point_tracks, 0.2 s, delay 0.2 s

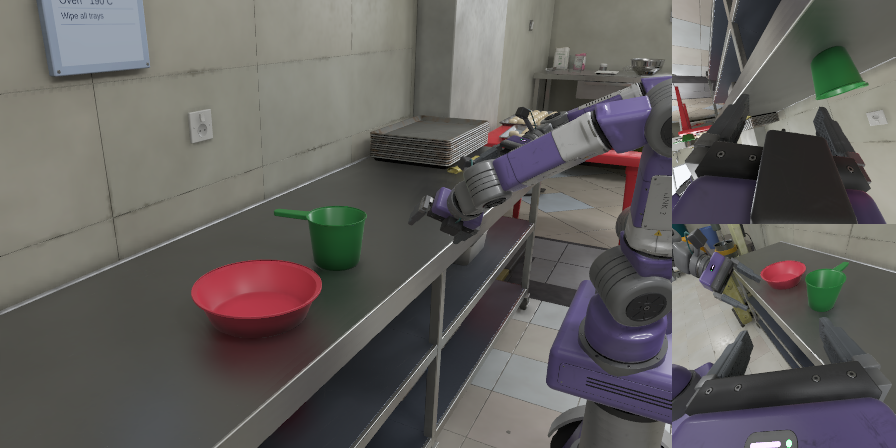R 377 -131 1367, -82 49 -30, -49 -33 81, 94. L 211 6 1194, -24 34 91, -92 -38 -10, 94. Camera 895, -1 -94 -34
0: (527.5, 146.2, 1.402)
1: (509.0, 174.7, 1.321)
2: (475.3, 162.6, 1.413)
10: (460.3, 205.1, 1.085)
11: (410.6, 215.5, 1.189)
12: (459.3, 236.3, 1.200)

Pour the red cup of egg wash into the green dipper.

0: (527.5, 146.3, 1.403)
1: (509.0, 174.8, 1.321)
2: (475.3, 162.7, 1.413)
10: (452.2, 225.1, 1.158)
11: (418.2, 229.7, 1.278)
12: (454.5, 261.9, 1.257)
